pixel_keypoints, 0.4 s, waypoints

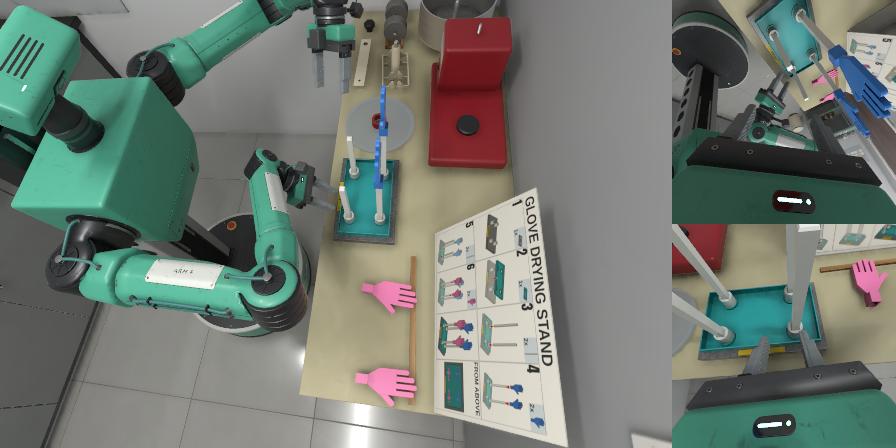R -14 -70 952, 81 33 49, -9 89 -45, 44. L -10 -322 793, 2 83 55, 63 42 -65, 81. Base. Camera 1739, -13 -39 -91

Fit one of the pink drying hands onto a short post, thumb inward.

R473520429509530448505563448 L493202500509296501482286500 B500500500
